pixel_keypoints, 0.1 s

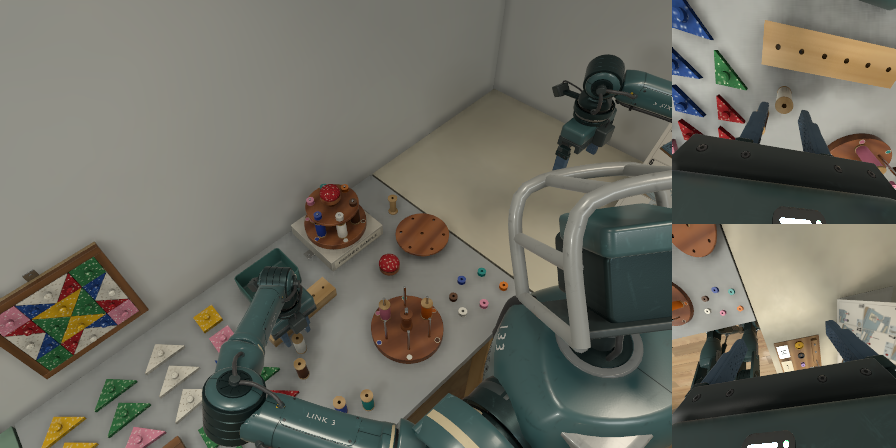R 501 -130 1054, 12 63 77, 77 -55 33, 110. L -89 246 1127, 12 64 76, 77 -55 34, 43. Base. Camera 1089, -12 -63 -77

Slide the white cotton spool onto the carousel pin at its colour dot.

R752339500 L452627512472654511450680512 B500500500
